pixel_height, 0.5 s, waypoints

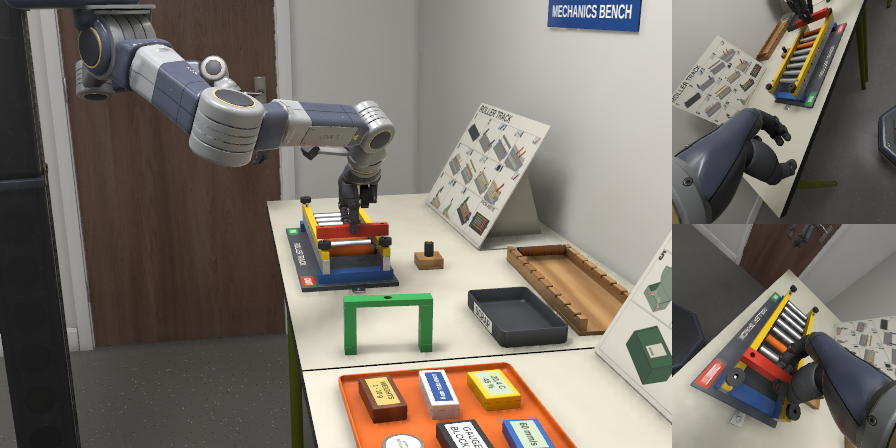R 25 400 1384, 2 100 2, -17 -2 99, 13, tips 15 32 124, 23 60 125, 6 59 126, -10 42 56, -22 42 51. L -218 358 1844, -1 100 -1, -85 0 52, 30, tips 15 -25 124, 24 -69 125, 7 -69 125, -10 -40 66, -22 -39 59. Base. Camera 511, 0 28 96, 100 2 0

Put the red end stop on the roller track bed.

R351226105500500500488t501519494i499491497m499490495r500500500l500500500 L250157153500500500501t500501500i500499500m500501501l500500500 B500500500
